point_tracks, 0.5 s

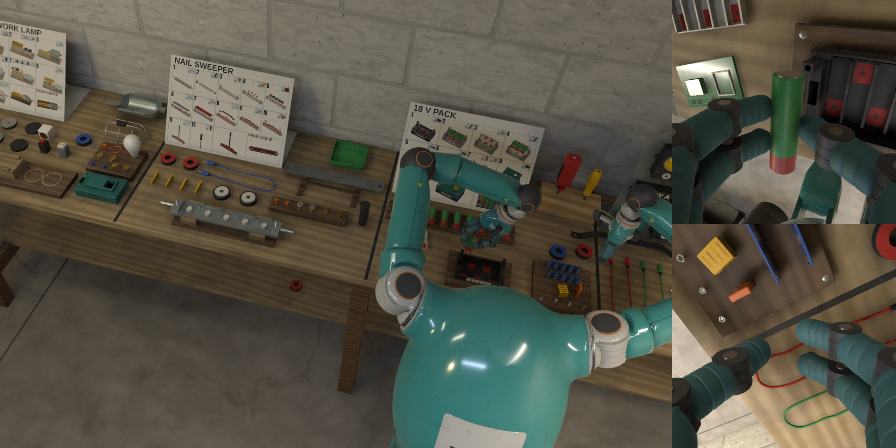R 747 88 1718, -6 65 76, 61 -58 54, 15, tips 0 -17 145, 12 16 147, -12 16 147. L 385 52 1765, -46 50 73, 86 46 22, 14, tips 0 16 145, 12 -14 146, -12 -14 146. Base. Camera 1485, 6 -65 -76
0: (621.8, 226.9, 1.627)
1: (601.7, 258.5, 1.708)
2: (606.4, 250.8, 1.727)
3: (0.000, -0.017, 0.145)
4: (0.012, 0.016, 0.147)
5: (-0.012, 0.016, 0.147)
10: (497.3, 219.8, 1.677)
11: (474.6, 243.8, 1.769)
12: (465.1, 238.5, 1.761)
13: (0.000, 0.016, 0.145)
14: (0.012, -0.014, 0.146)
15: (-0.012, -0.014, 0.146)
base: (0.000, 0.000, 0.000)

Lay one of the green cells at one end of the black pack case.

0: (621.7, 226.9, 1.627)
1: (601.6, 258.6, 1.709)
2: (606.4, 250.9, 1.728)
4: (0.012, 0.015, 0.147)
5: (-0.012, 0.015, 0.147)
10: (495.7, 237.3, 1.719)
11: (471.2, 258.8, 1.808)
12: (465.6, 255.6, 1.804)
13: (0.000, 0.009, 0.143)
14: (0.012, -0.010, 0.145)
15: (-0.012, -0.010, 0.145)
